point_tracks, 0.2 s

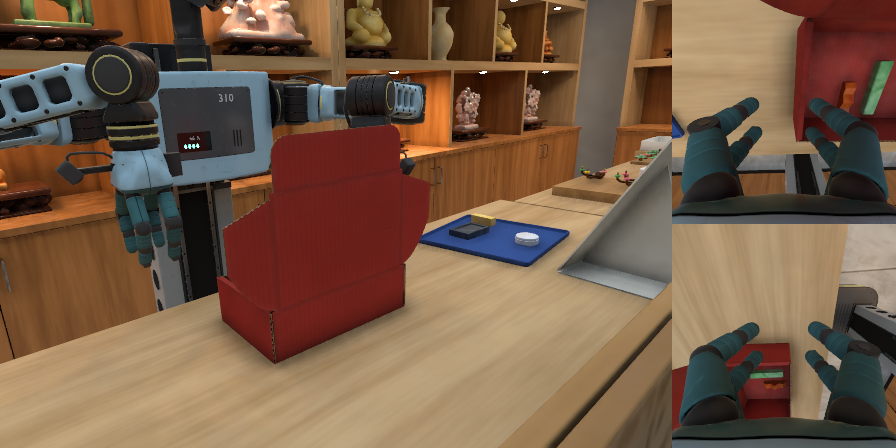R -250 31 608, 4 96 28, -60 -20 77, 50, tips 18 -33 131, 19 33 131, -19 33 131, -19 -33 131. L 66 4 791, 4 96 27, -79 20 -59, 52, tips 19 34 131, 19 -34 131, -19 -34 131, -19 34 131. Base. Camera 342, -4 -96 -28
0: (136.7, 157.5, 0.574)
1: (158.7, 252.2, 0.581)
2: (144.1, 239.7, 0.635)
3: (0.018, -0.033, 0.131)
4: (0.019, 0.033, 0.131)
5: (-0.019, 0.033, 0.131)
6: (-0.019, -0.033, 0.131)
10: (370.9, 157.1, 0.759)
11: (356.7, 229.2, 0.770)
12: (386.7, 221.1, 0.812)
13: (0.019, 0.034, 0.131)
14: (0.019, -0.034, 0.131)
15: (-0.019, -0.034, 0.131)
16: (-0.019, 0.034, 0.131)
base: (0.000, 0.000, 0.000)

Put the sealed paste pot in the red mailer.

0: (137.2, 157.3, 0.575)
1: (159.1, 252.0, 0.581)
2: (144.3, 239.5, 0.636)
10: (401.6, 152.3, 0.797)
11: (388.0, 221.1, 0.809)
12: (413.9, 213.3, 0.853)
